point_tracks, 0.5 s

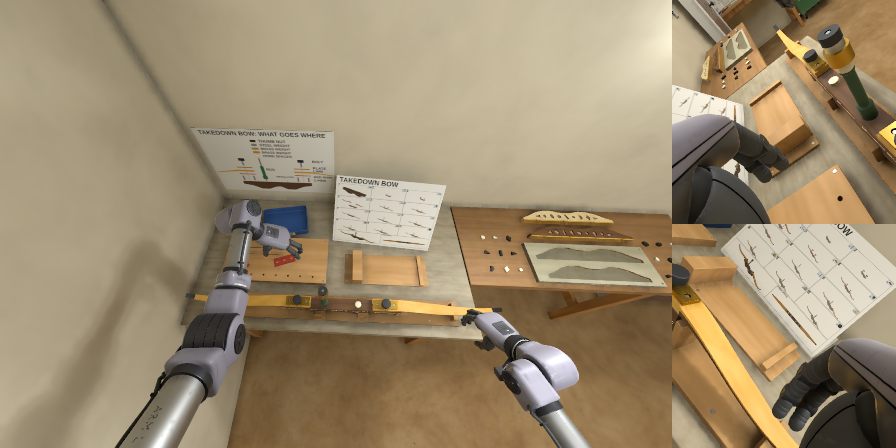R 414 330 735, 0 53 85, -26 -82 51, 45, tips 15 17 124, 23 77 125, 5 77 125, -11 40 66, -27 37 60. L -185 104 837, 0 53 85, -100 -1 0, 96, tips 15 10 124, 26 -102 125, 5 -104 125, -11 -40 66, -27 -37 60. Base. Head 0 58. Camera 968, 0 -53 -85
0: (493.4, 324.7, 0.634)
1: (477.4, 343.2, 0.719)
2: (465.8, 320.8, 0.752)
3: (0.015, 0.017, 0.124)
4: (0.023, 0.077, 0.125)
5: (0.005, 0.077, 0.125)
6: (-0.011, 0.040, 0.066)
7: (-0.027, 0.037, 0.060)
10: (274.2, 236.5, 0.735)
11: (264.7, 253.0, 0.837)
12: (298.2, 253.2, 0.837)
13: (0.015, 0.010, 0.124)
14: (0.026, -0.102, 0.125)
15: (0.005, -0.104, 0.125)
16: (-0.011, -0.040, 0.066)
17: (-0.027, -0.037, 0.060)
base: (0.000, 0.000, 0.000)
head: (0.000, 1.011)

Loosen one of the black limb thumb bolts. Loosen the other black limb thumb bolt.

0: (470.7, 307.3, 0.645)
1: (460.7, 325.5, 0.733)
2: (443.9, 307.8, 0.761)
3: (0.014, 0.018, 0.124)
5: (0.005, 0.077, 0.126)
10: (268.6, 257.1, 0.691)
11: (265.8, 269.8, 0.797)
12: (288.9, 274.6, 0.788)
13: (0.015, -0.011, 0.124)
14: (0.024, -0.082, 0.126)
15: (0.005, -0.083, 0.125)
17: (-0.027, -0.038, 0.060)
